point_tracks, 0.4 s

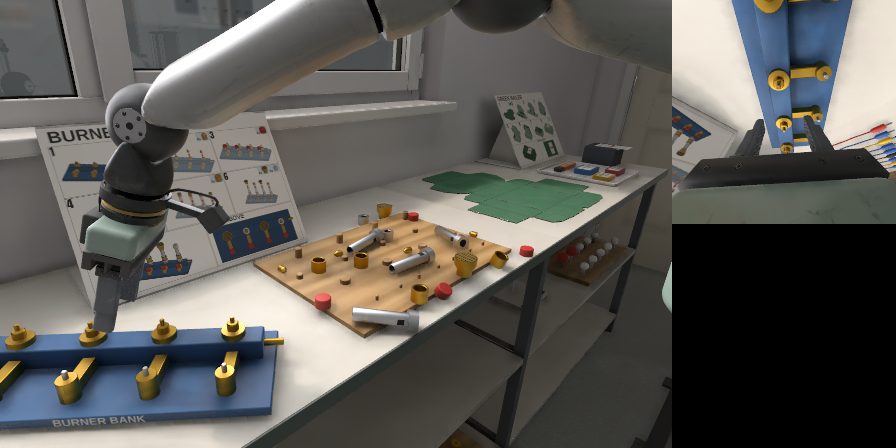R -261 97 482, -32 89 32, 8 36 -93, 56. Base. Camera 358, 1 -93 -36
0: (132.2, 213.2, 0.444)
1: (129.1, 287.7, 0.518)
2: (102.0, 322.3, 0.447)
base: (0.000, 0.000, 0.000)

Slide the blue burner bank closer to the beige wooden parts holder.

0: (141.6, 234.6, 0.456)
1: (137.3, 304.6, 0.529)
2: (112.0, 340.9, 0.459)
